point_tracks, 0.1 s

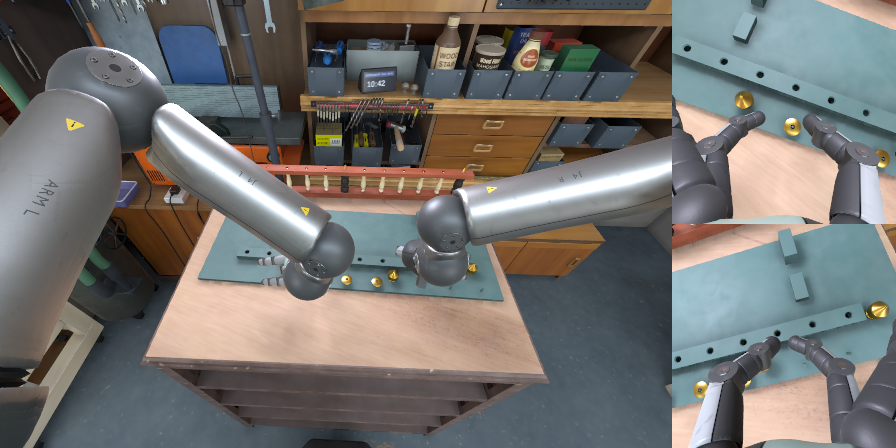R 189 73 669, 13 7 99, 96 22 -14, 7, tips 0 -13 145, 23 102 129, 0 12 147, -23 103 129. L -65 93 673, -10 7 99, 98 -16 11, 39, tips 0 29 145, 23 -102 129, 0 -28 146, -23 -101 131. Base. Head 3 48. Camera 647, 0 -67 -74
0: (426.2, 256.6, 0.551)
1: (410.9, 253.0, 0.671)
2: (422.7, 255.8, 0.667)
3: (0.000, -0.013, 0.145)
4: (0.023, 0.102, 0.129)
5: (0.000, 0.012, 0.147)
6: (-0.023, 0.103, 0.129)
10: (307.1, 267.3, 0.554)
11: (319.6, 260.8, 0.676)
12: (294.3, 265.2, 0.670)
13: (0.000, 0.029, 0.145)
14: (0.023, -0.102, 0.129)
15: (0.000, -0.028, 0.146)
16: (-0.023, -0.101, 0.131)
base: (0.000, 0.000, 0.000)
head: (0.050, 0.832)

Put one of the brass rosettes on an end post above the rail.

0: (436.4, 256.9, 0.550)
1: (414.4, 252.1, 0.672)
2: (436.1, 257.1, 0.665)
3: (0.000, -0.026, 0.145)
5: (0.000, 0.024, 0.147)
10: (314.7, 276.1, 0.563)
11: (324.9, 268.5, 0.686)
12: (299.7, 273.3, 0.678)
13: (0.000, 0.030, 0.145)
14: (0.023, -0.103, 0.129)
16: (-0.023, -0.103, 0.129)
